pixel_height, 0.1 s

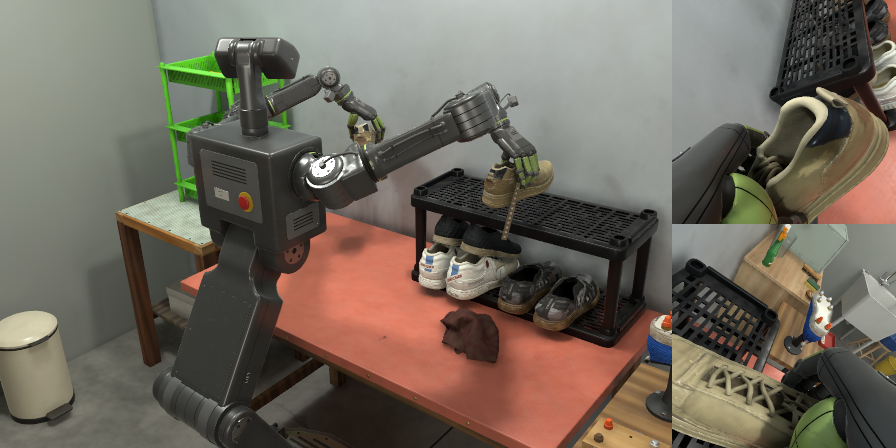R 429 631 1663, 1 100 2, 68 1 -74, 50, tips 15 8 125, 21 74 126, 4 72 126, -13 73 121, -28 88 109. L 57 644 2098, 1 100 7, -98 0 17, 50, tips 15 -19 124, 21 -83 125, 4 -85 125, -13 -87 122, -27 -87 110. Base. Camera 1024, -2 40 92, 100 5 0

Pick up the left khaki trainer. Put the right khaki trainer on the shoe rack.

R533181388500484498485t500529495i499485497m500489497r500497500l501502500 L364137389500506500485t500472492i500511499m501515497r500504500l500499500 B500500500
